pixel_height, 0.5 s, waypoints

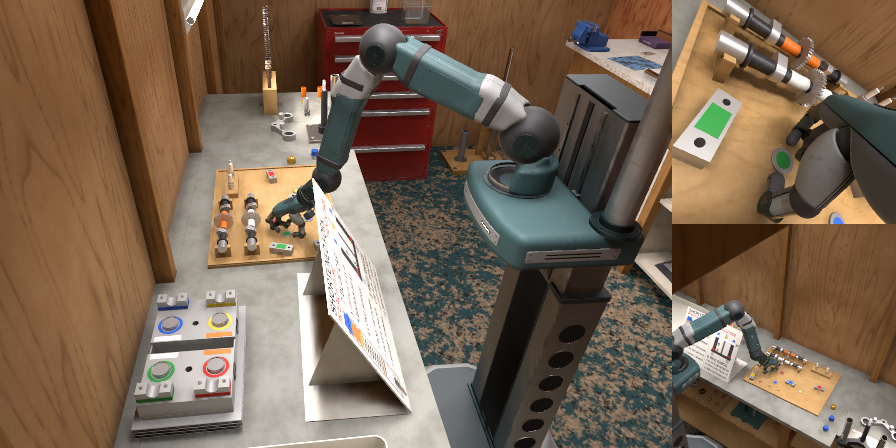R -121 840 1121, 0 100 0, -92 0 40, 23, tips 16 21 106, 17 74 108, 6 44 74. Base. Camera 846, 1 58 81, 100 -2 0

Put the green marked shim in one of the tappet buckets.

R286235003500500500493t501505500i501495500m500500500 B500500500
